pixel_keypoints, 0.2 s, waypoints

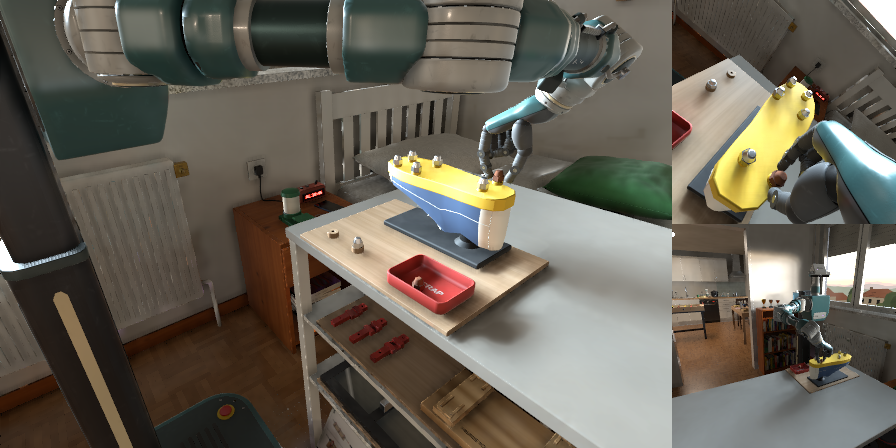R 289 -89 678, 3 90 44, -66 -32 68, 11, tips 15 29 124, 17 65 126, 6 45 63, -10 42 56, -22 42 51. Base. Camera 397, -4 -89 -45

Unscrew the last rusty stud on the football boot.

R673318496668428491656418506t500497500i499503500m500499505r500499504l501498505 B500500500
